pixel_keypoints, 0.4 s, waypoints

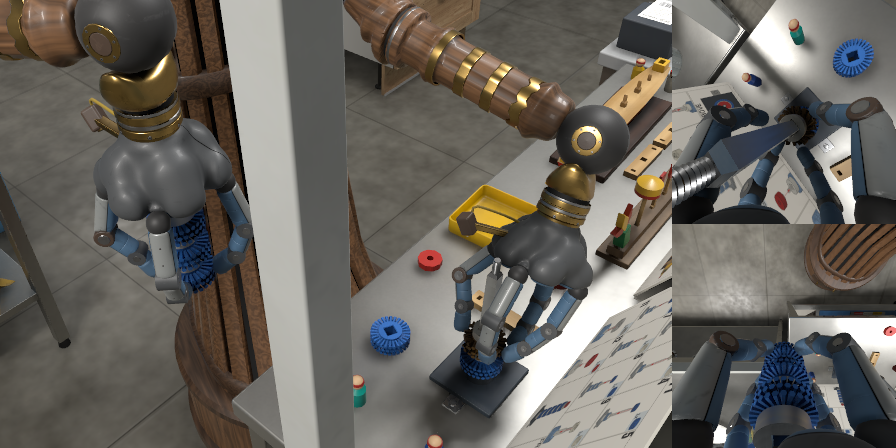R -165 42 790, 3 74 67, 100 -6 2, 50, tips 0 -33 176, 33 0 176, 0 37 177, -37 0 177. L 218 155 938, -30 90 31, -74 -42 52, 53, tips 0 61 179, 43 0 179, 0 -12 181, -42 0 179. Base. Camera 832, -3 -75 -66

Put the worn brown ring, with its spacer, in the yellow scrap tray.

R328426499323557500374553499t499524487i464503479m497457473r544505472 L702550497647656492686691501t500489498i500500500m499512493r500500500 B500500500
